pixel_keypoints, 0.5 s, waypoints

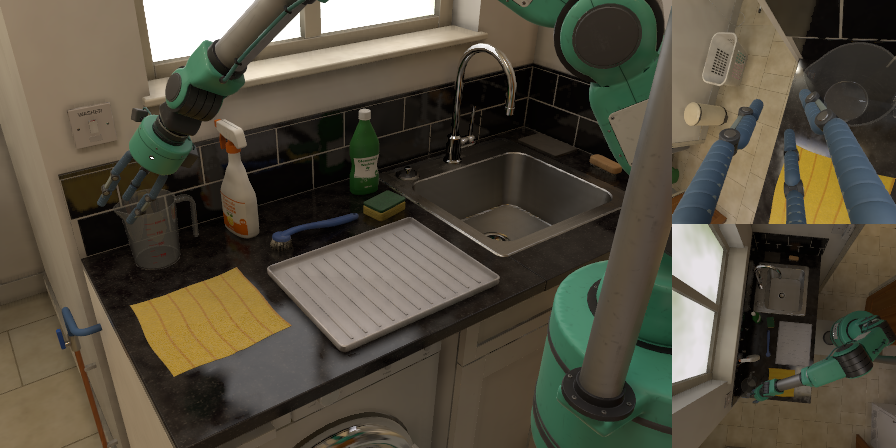R -425 -40 1243, -60 63 49, 10 -55 83, 57. Camera 953, -1 -86 -51

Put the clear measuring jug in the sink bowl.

R336423534303496537316469531
